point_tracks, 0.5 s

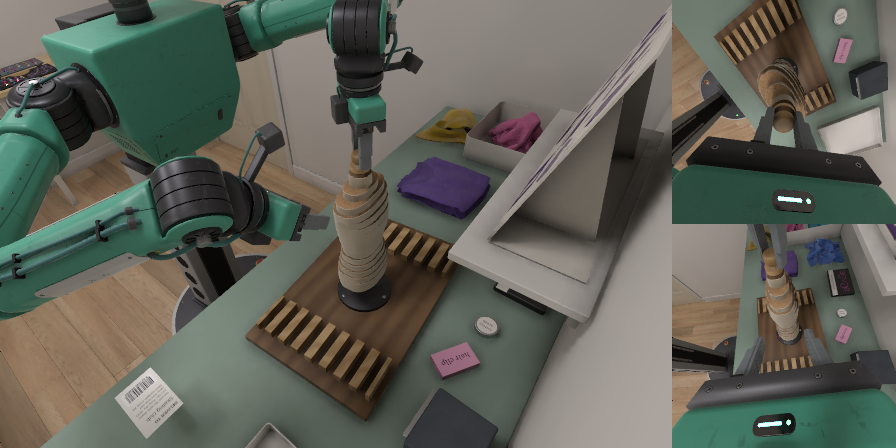R -49 -15 580, 48 5 88, 81 35 -46, 59. L 45 -117 668, 7 73 68, 24 65 -72, 28. Base. Camera 776, -7 -72 -69
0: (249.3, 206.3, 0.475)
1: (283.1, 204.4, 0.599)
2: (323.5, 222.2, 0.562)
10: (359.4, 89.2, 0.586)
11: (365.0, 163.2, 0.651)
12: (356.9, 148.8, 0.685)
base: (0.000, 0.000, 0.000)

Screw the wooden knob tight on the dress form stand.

0: (248.9, 205.6, 0.475)
1: (282.8, 203.9, 0.599)
2: (323.2, 221.6, 0.562)
10: (358.2, 89.5, 0.588)
11: (351.9, 160.3, 0.662)
12: (367.9, 151.5, 0.678)
